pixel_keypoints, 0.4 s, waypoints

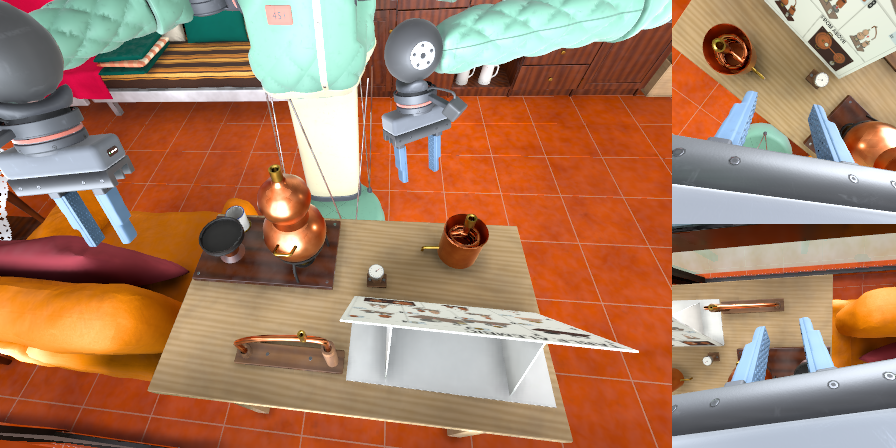R -293 13 414, 9 83 56, -100 9 3, 34. L 160 -106 621, 20 78 60, -92 35 -16, 56. Camera 762, -8 -58 -81

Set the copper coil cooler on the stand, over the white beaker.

R221379500 L631390623625476604643446625
